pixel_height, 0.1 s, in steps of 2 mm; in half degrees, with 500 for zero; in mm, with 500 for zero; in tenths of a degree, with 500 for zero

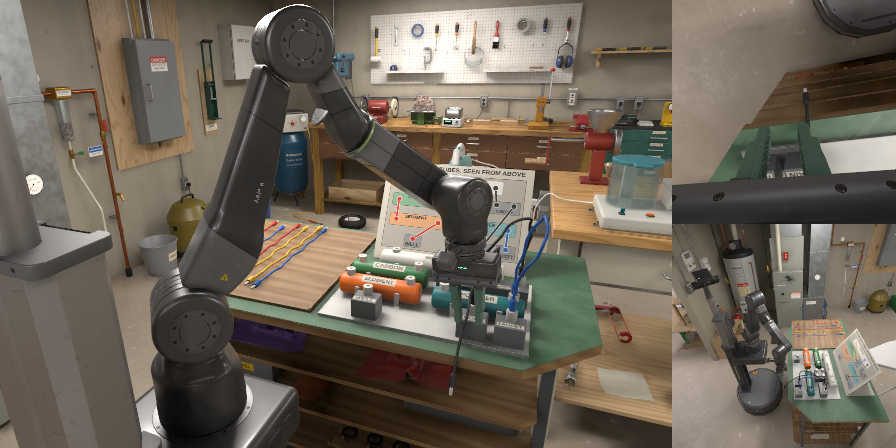R 233 446 737, 10 99 -4, -87 11 49, 27. Base. Camera 1445, -1 33 94, 100 2 0

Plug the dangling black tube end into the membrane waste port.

R461331482509497498500 B500500500
